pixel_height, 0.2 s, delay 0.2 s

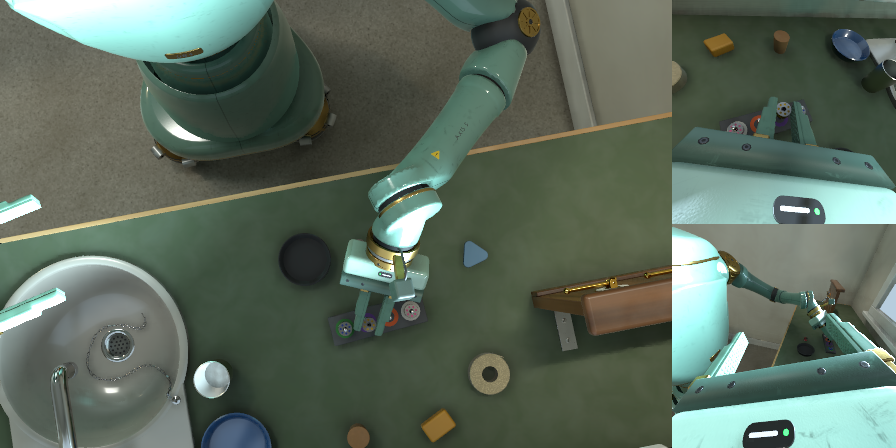R -327 681 27, 91 7 40, 40 -30 -86, 110. L 50 892 -69, -18 60 -78, -97 0 23, 20. Camera 951, 0 100 8, 100 0 0

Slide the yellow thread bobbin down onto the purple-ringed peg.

R037249269500500500500 L369321057500500500494
